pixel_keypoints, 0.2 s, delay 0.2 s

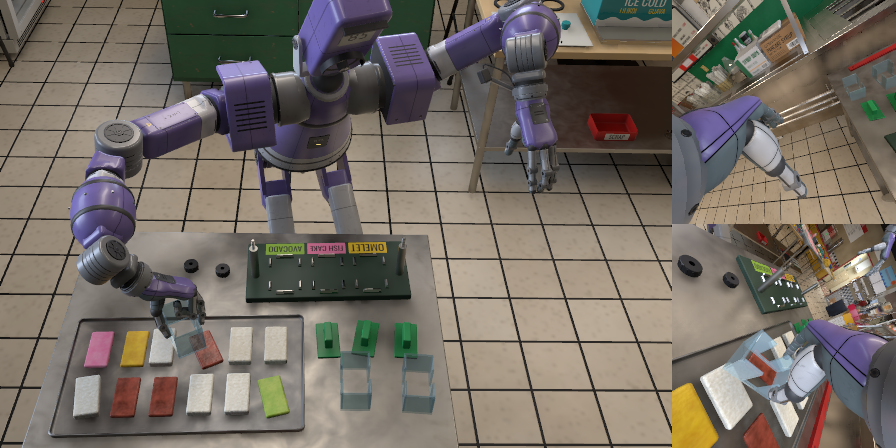R -296 197 1374, 14 88 45, 88 -32 35, 34, tips 15 13 124, 15 79 125, 6 45 63, -10 42 56. L 367 -110 1392, -2 71 70, -27 -68 68, 96, tips 15 12 123, 21 -106 124, 4 -106 125, -13 -107 122. Base. Camera 2019, 3 -71 -70

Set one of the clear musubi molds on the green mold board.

R384554510385637511405629505t501515499i501485498m500500500r500500500 L697342500 B500500500
